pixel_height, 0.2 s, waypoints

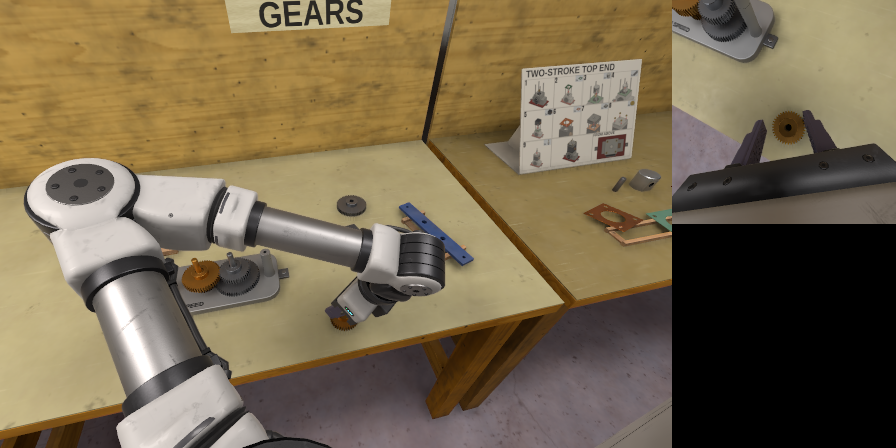R 13 495 325, -40 86 33, 63 -1 77, 52. Base. Camera 555, 0 68 73, 100 0 0

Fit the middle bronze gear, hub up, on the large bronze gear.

R342305039500500500500 B500500500
